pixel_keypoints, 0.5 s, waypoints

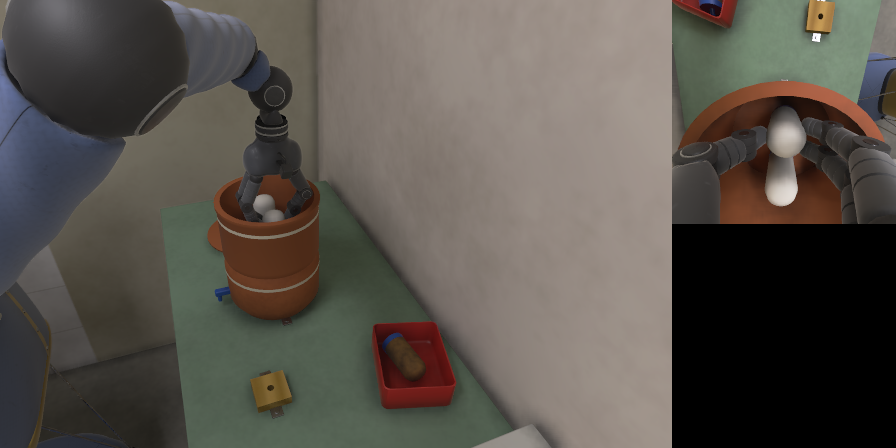R -125 -15 936, -4 83 56, -93 17 -33, 37, tips 0 -30 175, 15 30 178, -15 30 177. Base. Camera 761, 1 -83 -56

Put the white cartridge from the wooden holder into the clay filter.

R437415506449490503429496508t500529488i500475492m500476492 B500501500
